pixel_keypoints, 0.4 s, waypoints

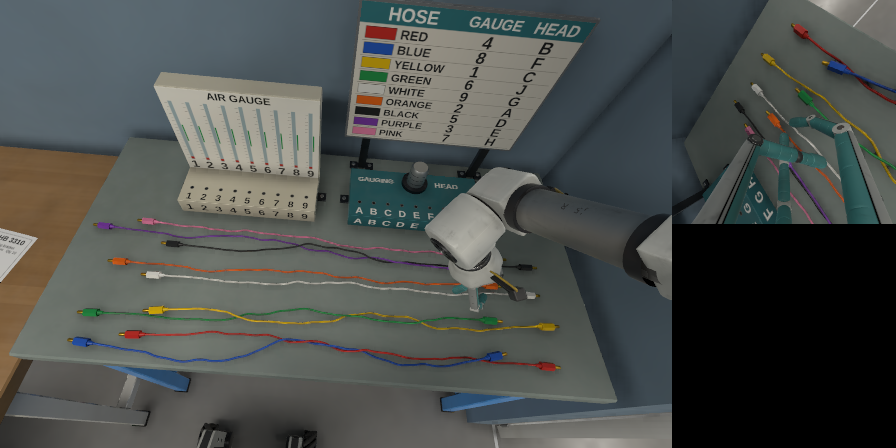R 305 131 689, 46 41 79, -88 36 32, 44, tips 0 53 154, 13 8 200, -13 8 200. Base. Camera 692, 6 -53 -84

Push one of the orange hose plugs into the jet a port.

R640564518662586515634598513t500500500i500500500m500500500 B500500500
